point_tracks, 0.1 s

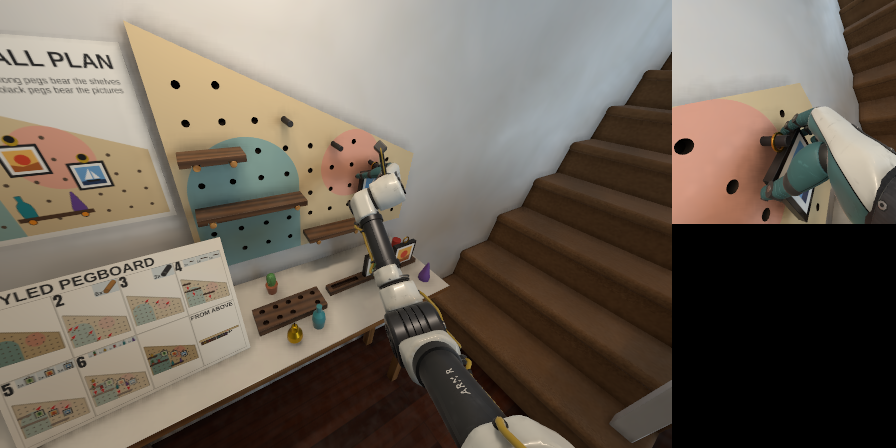R 115 -167 791, -48 -20 85, 85 -36 39, 86, tips 15 -3 125, 21 89 127, 4 107 124, -12 105 122, -28 95 107. Base. Head -30 27. Camera 645, 6 -83 -55
0: (397.3, 171.5, 0.689)
1: (357.7, 175.4, 0.771)
2: (383.9, 166.1, 0.812)
3: (0.015, -0.003, 0.125)
4: (0.021, 0.089, 0.127)
5: (0.004, 0.107, 0.124)
6: (-0.012, 0.105, 0.122)
7: (-0.028, 0.095, 0.107)
base: (0.000, 0.000, 0.000)
head: (-0.518, 0.472)

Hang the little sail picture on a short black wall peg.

0: (397.4, 171.5, 0.690)
1: (359.6, 174.7, 0.774)
2: (382.3, 166.7, 0.810)
3: (0.015, -0.001, 0.125)
4: (0.021, 0.088, 0.127)
5: (0.004, 0.106, 0.124)
6: (-0.012, 0.104, 0.122)
head: (-0.517, 0.473)
